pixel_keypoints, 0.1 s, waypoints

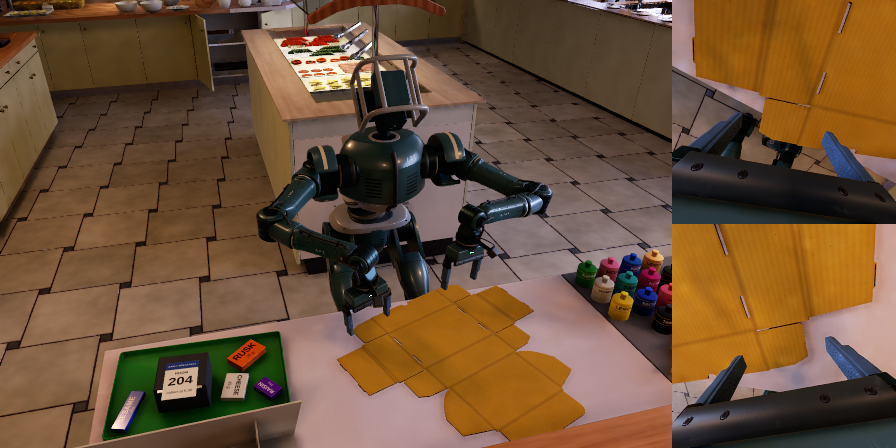R 88 262 1505, 9 83 54, -84 36 -41, 110. L 367 166 1653, -7 89 45, -83 19 -52, 110. Base. Camera 1790, -2 -87 -50

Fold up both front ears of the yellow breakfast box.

R528594508 L626533507602593507635578506 B500500500
